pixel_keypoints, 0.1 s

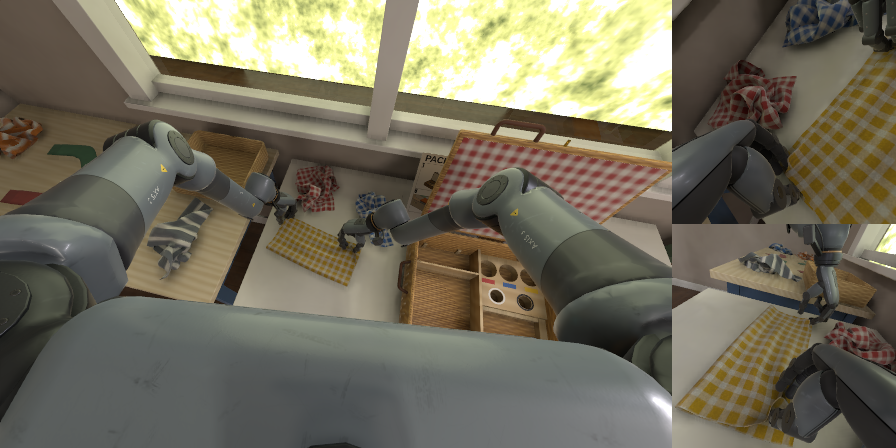R 49 80 868, -8 73 68, -87 -38 30, 23, tips 17 27 123, 25 66 125, 6 67 125, -13 40 66. L -190 -20 924, -21 67 71, -58 50 -65, 23, tips 17 -27 123, 25 -67 125, 6 -66 125, -13 -40 66. Base. Head 6 63. Camera 1600, 0 -46 -89

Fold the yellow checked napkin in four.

R519493502520536500508526504t500498500i500502500m500501501r500501501 L452452502444494498454483506t500501500i500498500m500498500r500500501 B500500500
